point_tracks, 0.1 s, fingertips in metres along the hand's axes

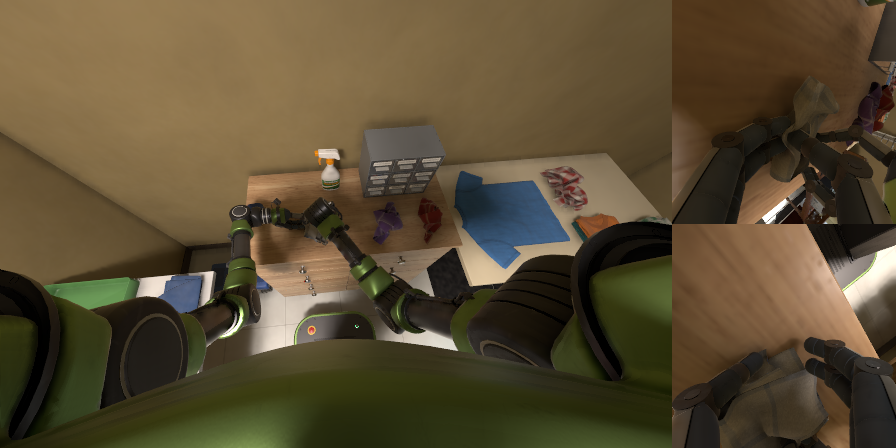R -36 46 910, -8 58 81, -46 70 -55, 40, tips 0 -29 146, 12 28 147, -12 28 146. L -138 -3 929, 67 22 71, 72 -43 -55, 0, tips 0 11 145, 12 -2 146, -12 -2 146. Base. Camera 1015, 0 -46 -89
0: (327.8, 216.3, 0.813)
1: (329.7, 229.0, 0.927)
2: (322.6, 239.8, 0.894)
3 thumb: (0.000, -0.029, 0.146)
4 index: (0.012, 0.028, 0.147)
5 middle: (-0.012, 0.028, 0.146)
10: (276.9, 215.4, 0.844)
11: (303.2, 221.3, 0.923)
12: (300.1, 223.4, 0.934)
13 thumb: (0.000, 0.011, 0.145)
14 index: (0.012, -0.002, 0.146)
15 middle: (-0.012, -0.002, 0.146)
base: (0.000, 0.000, 0.000)

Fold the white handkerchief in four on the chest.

0: (327.8, 216.3, 0.814)
1: (329.6, 229.1, 0.927)
2: (322.6, 239.7, 0.894)
5 middle: (-0.012, 0.029, 0.146)
10: (278.2, 214.4, 0.841)
11: (303.6, 221.2, 0.924)
12: (300.3, 223.2, 0.935)
13 thumb: (0.000, 0.002, 0.139)
14 index: (0.012, 0.001, 0.142)
15 middle: (-0.012, 0.001, 0.142)
